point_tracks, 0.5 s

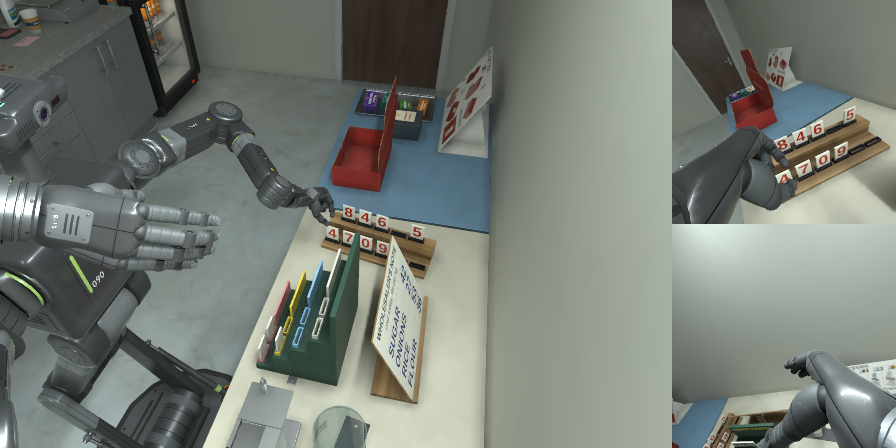R -194 -16 558, 40 -6 91, 88 31 -37, 96, tips 15 -12 123, 21 106 124, 4 106 125, -13 107 122, -28 104 102. L -20 -18 1357, 40 71 58, -43 71 -56, 9, tips 15 -30 124, 15 -63 125, 6 -43 74, -10 -40 66, -22 -39 59. Base. Camera 1106, -1 -72 -70
0: (80.3, 214.0, 0.449)
1: (135.9, 195.8, 0.580)
2: (209.3, 224.8, 0.537)
3: (0.015, -0.012, 0.123)
4: (0.021, 0.106, 0.124)
5: (0.004, 0.106, 0.125)
6: (-0.013, 0.107, 0.122)
7: (-0.028, 0.104, 0.102)
10: (309.9, 185.4, 1.287)
11: (325.7, 220.3, 1.349)
12: (330.1, 213.4, 1.365)
13: (0.015, -0.030, 0.124)
14: (0.015, -0.063, 0.125)
15: (0.006, -0.043, 0.074)
16: (-0.010, -0.040, 0.066)
17: (-0.022, -0.039, 0.059)
base: (0.000, 0.000, 0.000)

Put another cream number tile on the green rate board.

0: (80.3, 213.3, 0.449)
1: (135.9, 195.3, 0.580)
2: (209.2, 224.2, 0.537)
10: (312.3, 180.4, 1.350)
11: (328.0, 213.2, 1.414)
12: (331.4, 206.6, 1.430)
15: (0.006, -0.043, 0.073)
